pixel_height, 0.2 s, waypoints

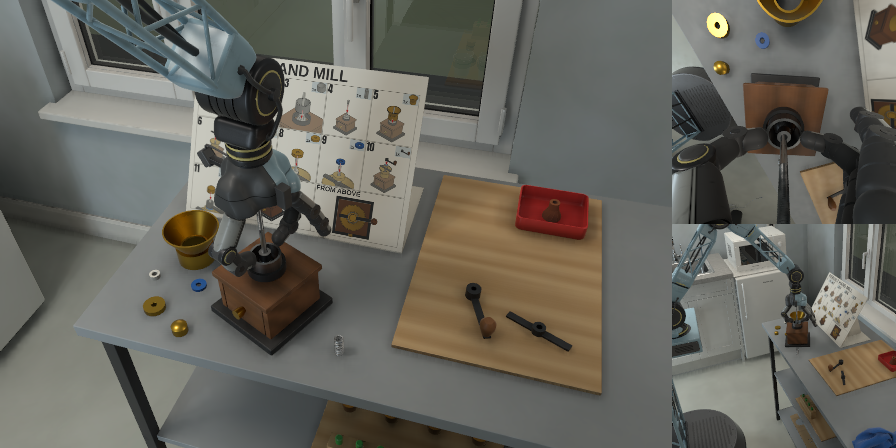R -125 647 676, 0 100 0, 65 0 76, 39, tips 0 -32 158, 30 95 176, 0 30 160, -30 99 175. Base. Camera 769, -2 66 75, 100 3 0

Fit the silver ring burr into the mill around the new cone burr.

R263252120500500500502t500499500i500501499m500501500r500500500
